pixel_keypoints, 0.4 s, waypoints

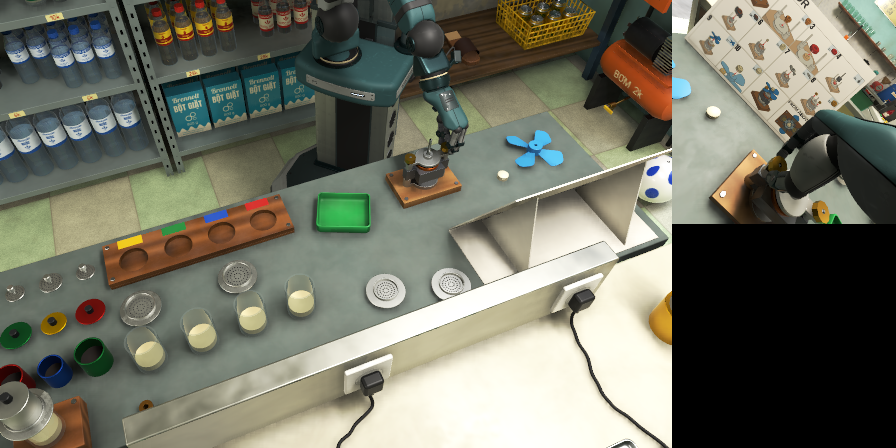R 249 -177 1244, 0 62 79, 46 70 -55, 9, tips 15 29 124, 16 63 125, 6 44 65. Base. Camera 1784, 0 -62 -79

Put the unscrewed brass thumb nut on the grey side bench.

R618316498607375496612383500t501512497i502488496m500501498 B500500500
